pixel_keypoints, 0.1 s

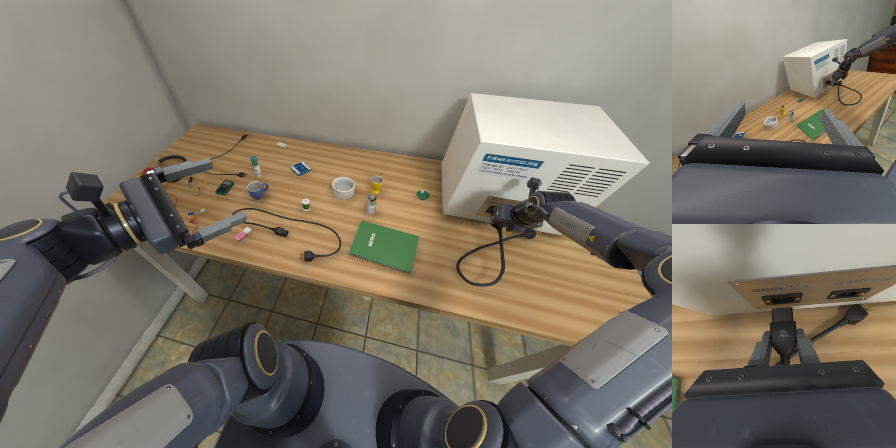R 531 -6 789, 12 16 98, 97 19 -15, 34. L -197 -56 415, 74 -42 52, 59 78 -21, 110. Base. Camera 696, 0 -63 -78

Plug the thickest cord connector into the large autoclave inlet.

R684483502654492500669496502 L304492501404494500367408500 B500500500
